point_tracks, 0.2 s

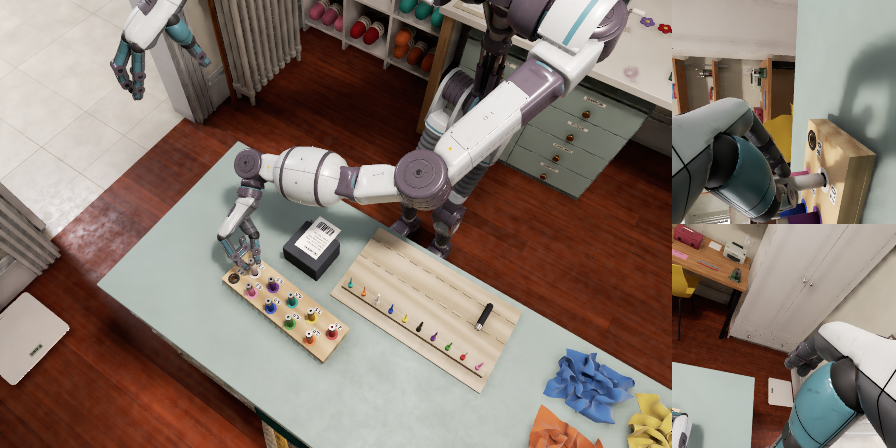R -319 -287 906, -1 48 88, -83 49 -28, 119, tips 21 -13 152, 30 130 154, 6 130 155. L -228 99 1256, 40 89 21, 83 -45 33, 2, tips 23 -43 153, 24 -75 155, 9 -55 83. Base. Camera 1242, 1 -49 -87
0: (147.3, 19.4, 0.801)
1: (201.5, 59.1, 0.925)
2: (134.5, 88.1, 0.886)
3: (0.021, -0.013, 0.152)
4: (0.030, 0.130, 0.154)
5: (0.006, 0.130, 0.155)
10: (229.4, 219.8, 1.231)
11: (253.0, 258.2, 1.259)
12: (245.8, 262.0, 1.252)
13: (0.023, -0.043, 0.153)
14: (0.024, -0.075, 0.155)
15: (0.009, -0.055, 0.083)
base: (0.000, 0.000, 0.000)

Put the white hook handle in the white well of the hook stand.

0: (147.4, 19.5, 0.801)
1: (201.5, 59.1, 0.925)
2: (134.5, 88.1, 0.887)
10: (229.8, 220.8, 1.236)
11: (253.1, 259.1, 1.264)
12: (246.3, 262.8, 1.257)
13: (0.023, -0.048, 0.152)
14: (0.024, -0.069, 0.154)
15: (0.009, -0.055, 0.082)
